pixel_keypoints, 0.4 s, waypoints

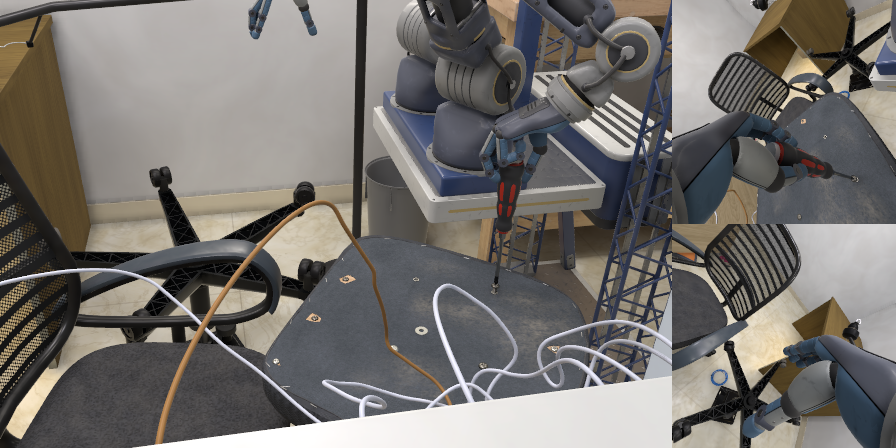R -91 -337 1220, 0 86 51, -98 9 -16, 81, tips 13 -10 103, 18 89 104, 3 90 105, -11 90 102. L 238 -69 955, -5 86 51, 98 13 -12, 20, tips 13 -21 104, 20 -52 104, 5 -55 105, -8 -37 47. Camera 1289, 1 -86 -51

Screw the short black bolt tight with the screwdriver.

R445121500476210500419214500 L686298502678422507665427489t499479493i499504499m500517492r500500500
